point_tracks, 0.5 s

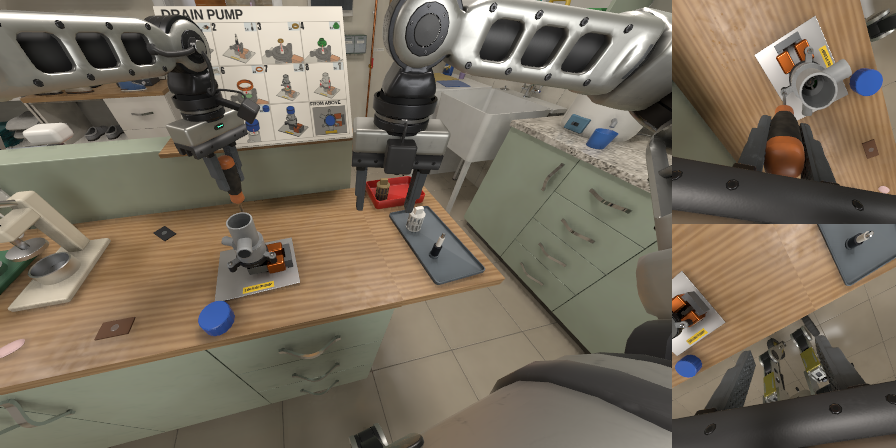R 77 -34 355, 0 72 69, 100 5 -5, 66. L -209 -89 446, 2 72 69, -46 62 -64, 29. Base. Head -20 44. Camera 474, 0 -72 -69
0: (398.7, 123.5, 0.271)
1: (356.4, 200.1, 0.357)
2: (411.2, 202.7, 0.352)
10: (204.2, 114.7, 0.363)
11: (220.1, 184.7, 0.430)
12: (238.7, 172.5, 0.461)
base: (0.000, 0.000, 0.000)
head: (-0.350, 0.767)

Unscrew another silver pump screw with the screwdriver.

0: (398.5, 123.5, 0.272)
1: (356.3, 200.0, 0.357)
2: (411.0, 202.6, 0.353)
10: (202.8, 112.7, 0.360)
11: (229.6, 179.1, 0.438)
12: (227.8, 174.3, 0.451)
head: (-0.348, 0.766)
